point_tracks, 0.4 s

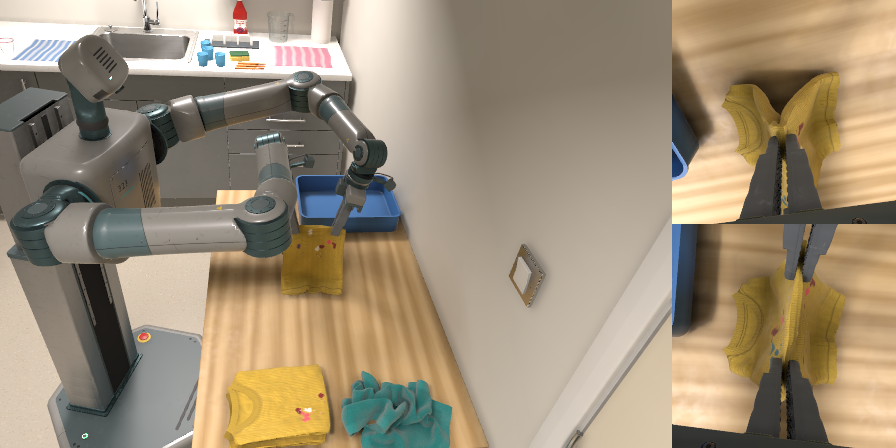R -116 11 1385, 18 78 60, 3 61 -79, 6. L 0 16 1393, -34 76 56, 3 61 -79, 6. Base. Camera 1798, 8 -79 -61
0: (283.4, 192.0, 1.312)
1: (293.8, 224.0, 1.395)
2: (293.4, 229.8, 1.374)
10: (349.8, 195.4, 1.325)
11: (335.0, 231.6, 1.382)
12: (334.7, 225.9, 1.403)
base: (0.000, 0.000, 0.000)

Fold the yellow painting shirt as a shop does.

0: (284.2, 174.5, 1.317)
1: (294.5, 207.5, 1.399)
2: (294.3, 212.7, 1.379)
10: (350.8, 178.3, 1.330)
11: (335.8, 215.0, 1.387)
12: (335.5, 209.7, 1.408)
